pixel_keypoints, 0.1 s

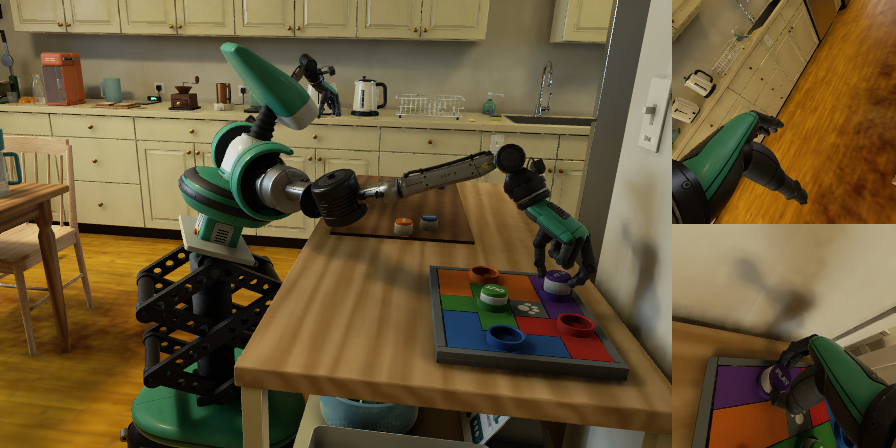R 393 90 896, -1 96 30, 79 19 -59, 37, tips 15 19 124, 24 71 125, 7 71 125, -10 43 56, -22 42 51. L -28 -433 2012, -2 95 32, -66 23 -72, 96, tips 15 12 123, 21 -106 124, 4 -106 125, -12 -107 122, -28 -104 102. Base. Camera 1284, 2 -95 -32

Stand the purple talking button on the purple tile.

R730485503707577498733586508t501518496i499493498m500491497r500500500l500500500 L493289500
